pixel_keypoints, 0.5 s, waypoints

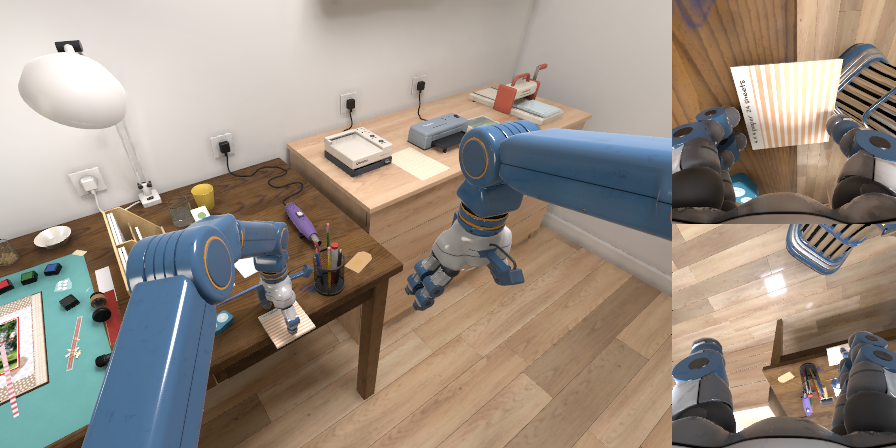R 191 89 563, 0 78 62, -97 15 -18, 115, tips 0 -72 116, 15 70 117, -15 70 117. L -129 208 878, 4 82 56, 56 45 -70, 80, tips 0 52 116, 15 -51 117, -15 -51 118. Camera 748, 0 -78 -62

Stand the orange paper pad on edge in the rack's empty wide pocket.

L442580477456651496439613482t500492500i500508500m500508500
